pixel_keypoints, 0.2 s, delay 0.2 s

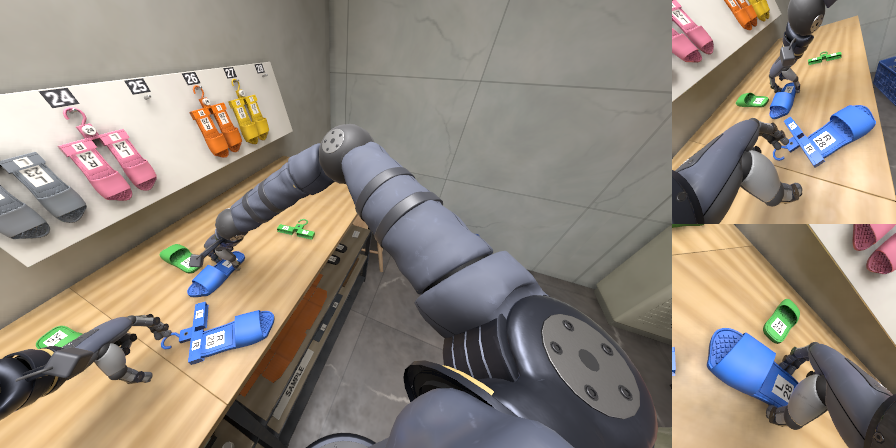R -326 116 675, 4 70 71, -89 -30 34, 56, tips 15 11 124, 24 82 126, 6 82 125, -10 40 64, -21 39 58. L -346 245 424, 27 70 66, 21 63 -75, 60, tips 15 -9 125, 24 -84 126, 6 -84 125, -10 -40 66, -21 -39 59. Base. Head -38 40. Camera 538, 0 -77 -64

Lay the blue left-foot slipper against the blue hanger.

R368503460395551471381541460t500514499i500491499m500492499r500500496l501501496 L255654502308729496325658506t500500500i500500500m500499500r500500500l500500500 B500500500
